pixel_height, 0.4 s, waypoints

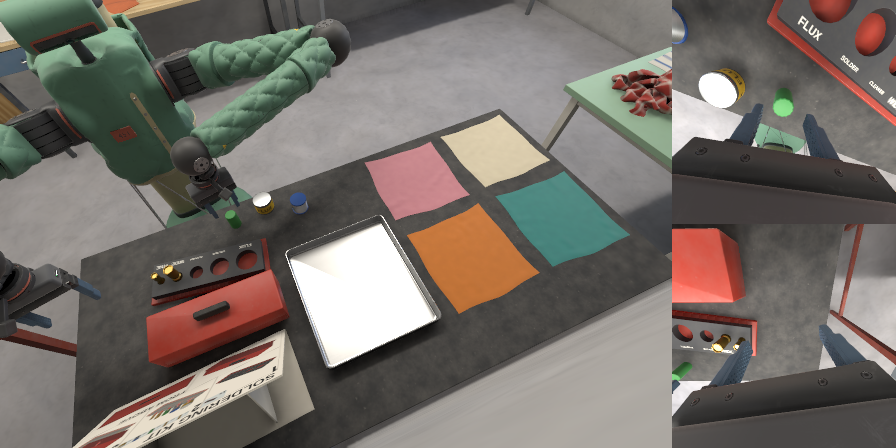R -617 622 210, 0 100 0, -82 0 -57, 93. L -372 714 523, 0 100 1, -82 1 -57, 57. Base. Camera 805, -6 84 53, 100 8 0

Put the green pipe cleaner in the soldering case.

R069307184500500500500 L225208087500500500500 B500500500
